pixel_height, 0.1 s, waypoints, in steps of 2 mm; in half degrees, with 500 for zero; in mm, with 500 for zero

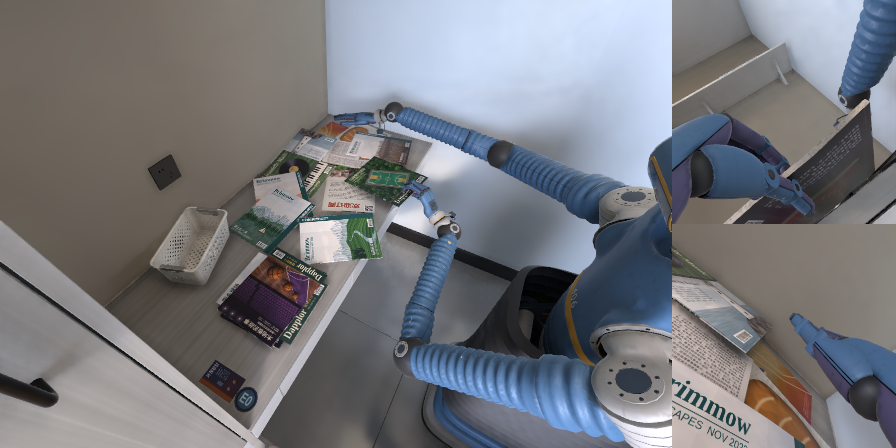R 85 848 1351, -36 92 17, -82 -40 41, 31, tips 62 120 84, 27 161 111, 4 172 117, -18 160 116. L 286 858 959, -61 25 75, 15 97 -20, 16, tips 14 -24 146, 16 -54 141, 5 -55 142, -11 -54 136. Camera 1643, -1 74 67, 100 1 0

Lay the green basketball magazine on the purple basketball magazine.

R354135397500500500499t500500500i500499501m500499500r499503496 L407180418494500494484t501464495i503523489m500514493r500504499
